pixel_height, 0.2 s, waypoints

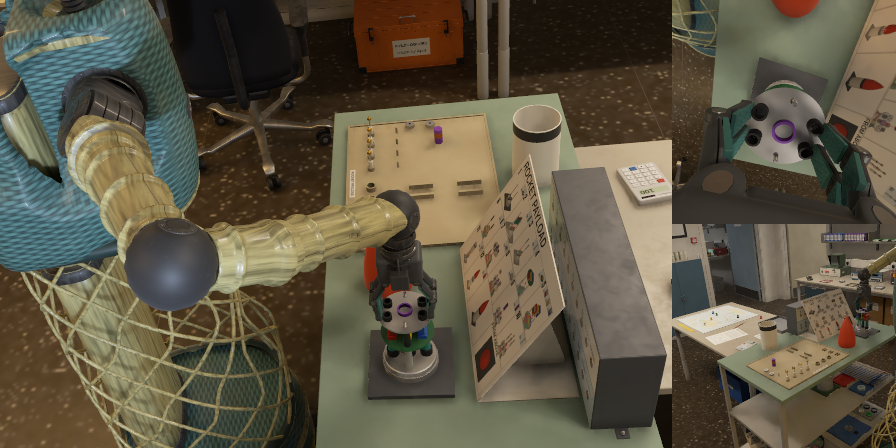R -25 1169 1047, 0 100 -1, 100 0 -6, 83. Base. Camera 1349, -9 67 74, 99 13 0

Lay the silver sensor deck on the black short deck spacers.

R403305180500500500508 B500500500
